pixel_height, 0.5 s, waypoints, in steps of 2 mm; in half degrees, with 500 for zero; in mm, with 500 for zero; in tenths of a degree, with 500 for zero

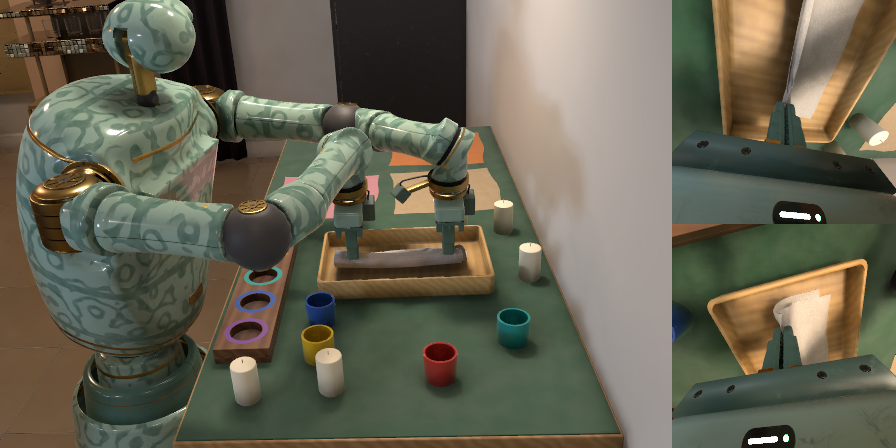R -17 609 1130, 0 99 17, 6 -17 98, 2. L 156 607 1121, 2 98 17, 8 -18 98, 2. Base. Camera 1467, -3 44 90, 100 8 0

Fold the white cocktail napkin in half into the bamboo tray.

R352265418503500500500 L449260420503500499498 B500500500
